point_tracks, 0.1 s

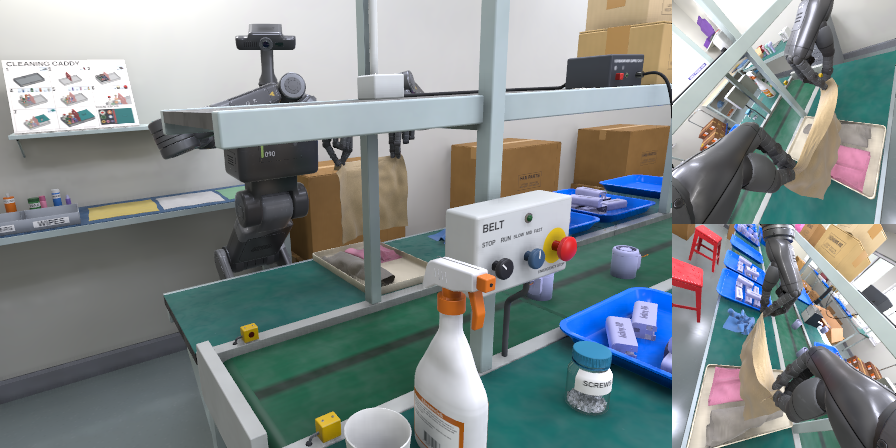R 12 -166 1221, 12 96 27, 99 -10 -6, 0, tips 16 39 123, 24 51 126, 5 41 122, -10 43 56, -22 42 51. L 169 -200 1310, 4 98 20, 15 -21 97, 0, tips 15 -37 126, 23 -48 125, 7 -50 126, -10 -43 56, -22 -42 51. Base. Camera 461, -5 -96 -27
0: (334.3, 113.9, 1.189)
1: (335.9, 160.7, 1.222)
2: (343.4, 159.8, 1.221)
3: (0.016, 0.039, 0.123)
4: (0.024, 0.051, 0.126)
5: (0.005, 0.041, 0.122)
6: (-0.010, 0.043, 0.056)
7: (-0.022, 0.042, 0.051)
10: (394.1, 108.8, 1.286)
11: (394.8, 152.2, 1.320)
12: (394.6, 152.6, 1.300)
13: (0.015, -0.037, 0.126)
14: (0.023, -0.048, 0.125)
15: (0.007, -0.050, 0.126)
16: (-0.010, -0.043, 0.056)
17: (-0.022, -0.042, 0.051)
base: (0.000, 0.000, 0.000)

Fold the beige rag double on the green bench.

0: (320.3, 114.4, 1.176)
1: (322.1, 161.7, 1.209)
2: (329.7, 160.8, 1.207)
3: (0.017, 0.051, 0.119)
4: (0.021, 0.041, 0.121)
5: (0.005, 0.038, 0.121)
6: (-0.010, 0.044, 0.056)
7: (-0.021, 0.042, 0.051)
10: (381.3, 109.3, 1.273)
11: (382.2, 153.1, 1.307)
12: (381.8, 153.5, 1.288)
13: (0.017, -0.059, 0.117)
14: (0.021, -0.039, 0.121)
15: (0.006, -0.040, 0.120)
